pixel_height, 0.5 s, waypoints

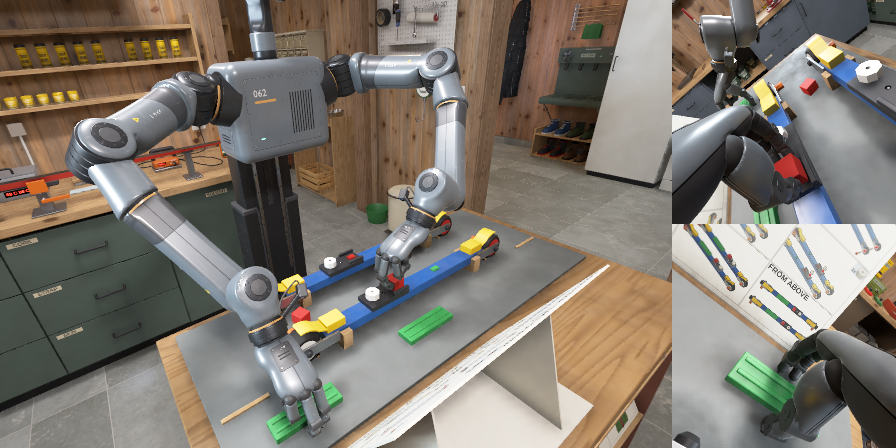R -88 549 403, 0 100 0, 57 0 -82, 56, tips 17 10 124, 27 82 125, 6 82 125, -13 40 67. L 98 481 668, -1 100 2, 80 0 60, 24, tips 17 -24 123, 25 -64 125, 6 -64 124, -14 -42 56. Base. Camera 576, -3 45 89, 100 6 0

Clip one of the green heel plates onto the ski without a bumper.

R305407026500500500498t500502500i500500500m500500500r500500501 L392282079500500500485t504462485i498520493m500518492r500500500 B500500500
